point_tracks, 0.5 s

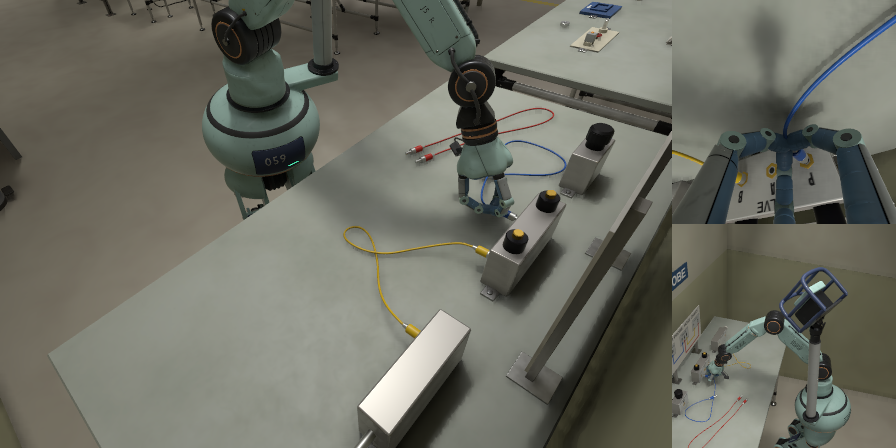R 298 -21 761, 29 86 42, 93 -15 -34, 0, tips 0 0 132, 8 6 131, -8 5 132. Camera 1430, -6 -71 -71
0: (481.8, 153.7, 0.710)
1: (484.9, 212.8, 0.764)
2: (495.9, 211.1, 0.758)
3: (0.000, 0.000, 0.132)
4: (0.008, 0.006, 0.131)
5: (-0.008, 0.005, 0.132)

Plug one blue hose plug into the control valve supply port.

0: (486.6, 156.5, 0.707)
1: (490.2, 216.0, 0.759)
2: (502.8, 213.9, 0.752)
3: (0.000, 0.013, 0.121)
4: (-0.007, -0.004, 0.117)
5: (0.009, -0.005, 0.117)
